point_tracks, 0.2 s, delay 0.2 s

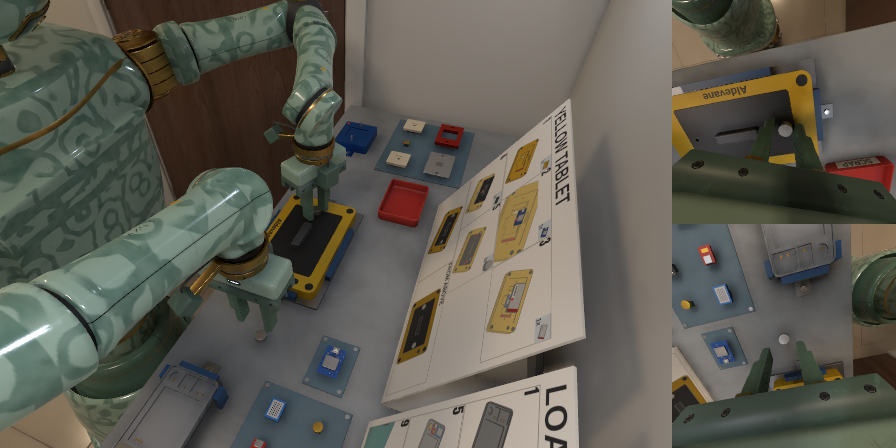R -112 129 581, 0 71 70, -93 -26 27, 34. L -38 -29 776, -1 72 70, 71 -48 51, 27. Camera 565, -1 -71 -70
0: (241.3, 259.0, 0.497)
1: (272.2, 321.1, 0.574)
2: (238.6, 309.0, 0.588)
10: (313.1, 154.0, 0.693)
11: (323.8, 201.7, 0.788)
12: (305.5, 213.3, 0.765)

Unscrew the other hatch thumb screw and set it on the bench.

0: (241.5, 259.0, 0.497)
1: (272.3, 321.2, 0.574)
2: (238.7, 309.1, 0.588)
10: (313.9, 154.2, 0.694)
11: (327.7, 209.3, 0.774)
12: (303.5, 205.8, 0.781)
